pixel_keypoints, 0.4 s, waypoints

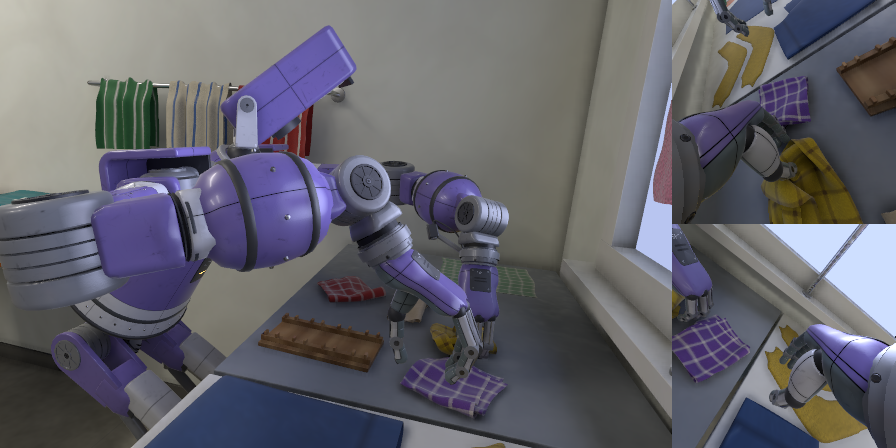R 110 163 526, -7 98 21, 96 12 -26, 45, tips 15 17 124, 21 77 126, 4 77 125, -13 77 122. L 221 206 758, -3 90 44, 15 -43 89, 34, tips 15 -22 124, 21 -71 125, 4 -72 125, -12 -72 121. Base. Camera 1157, 6 -98 -21

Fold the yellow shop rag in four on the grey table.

R600557500560690501618707499t500500500i500500500m500500500r500500500 L635576497622651493627683484t500501500i500500500m500500500r500501500 B499500500
